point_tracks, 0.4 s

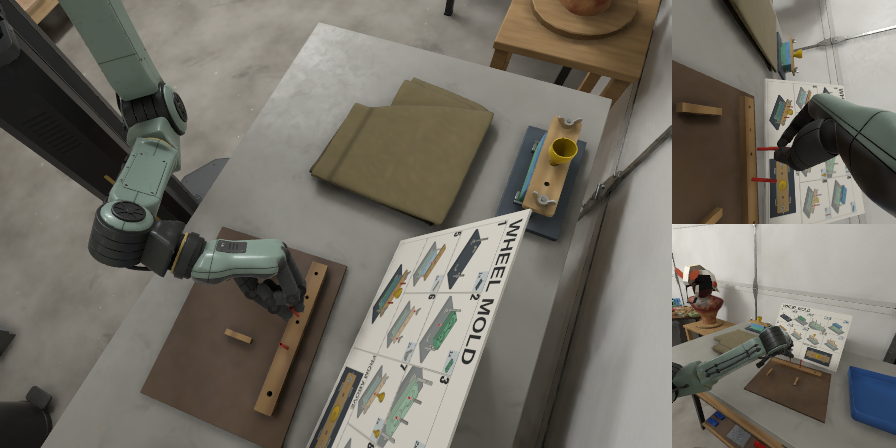R -72 130 640, 45 79 41, 88 -47 -6, 0, tips 19 46 149, 22 67 150, 8 52 83, -13 49 74. Base. Camera 714, -10 -40 -91
0: (248.4, 247.2, 0.590)
1: (283.8, 308.9, 0.640)
2: (294.9, 303.2, 0.639)
3: (0.019, 0.046, 0.149)
4: (0.022, 0.067, 0.150)
5: (0.008, 0.052, 0.083)
6: (-0.013, 0.049, 0.074)
base: (0.000, 0.000, 0.000)

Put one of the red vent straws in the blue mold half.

0: (276.9, 193.8, 0.579)
1: (309.8, 260.3, 0.632)
2: (321.2, 254.3, 0.631)
3: (0.020, 0.053, 0.147)
4: (0.023, 0.061, 0.148)
5: (0.008, 0.053, 0.079)
6: (-0.013, 0.050, 0.070)
base: (0.000, 0.000, 0.001)
